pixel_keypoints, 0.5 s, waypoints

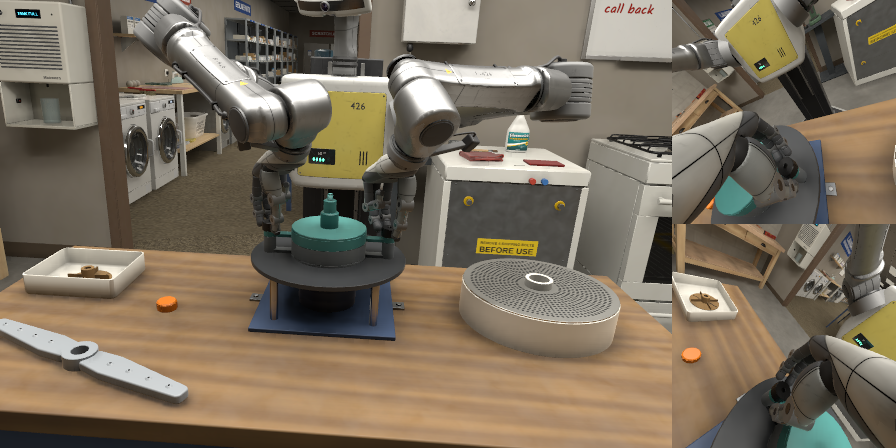R -116 -4 880, -2 95 31, -42 -29 86, 34, tips 14 25 134, 26 75 135, 7 76 136, -11 45 63. L 93 6 870, -2 95 32, 42 30 -86, 34, tips 14 -25 134, 25 -76 135, 7 -76 135, -11 -46 63. Base. Camera 1245, 4 -95 -31

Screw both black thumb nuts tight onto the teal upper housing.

R434393501451495527418493475t500499500i500503500m500502500r500499507 L558402500570505527537503474t500501500i501498500m500497499r500502507 B499501500
